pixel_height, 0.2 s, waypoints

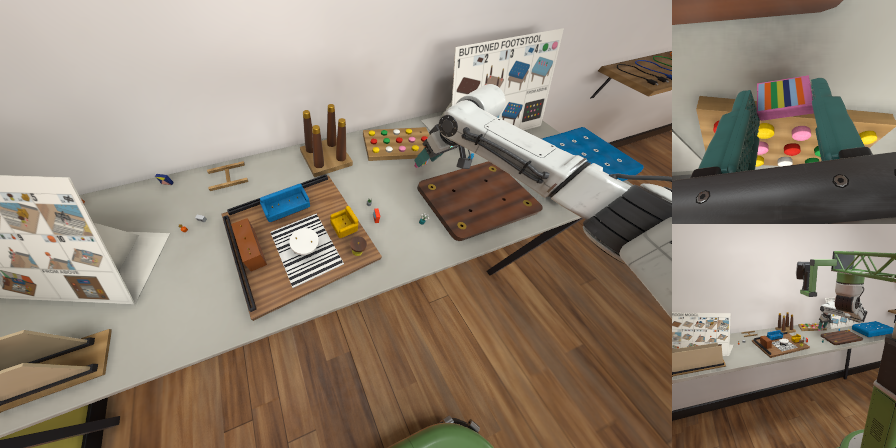R 282 500 562, -15 93 32, -89 1 -45, 43. Base. Head -20 57. Camera 560, 0 84 54, 100 0 0

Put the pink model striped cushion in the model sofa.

R413159072500500500490 B500499500 E501500
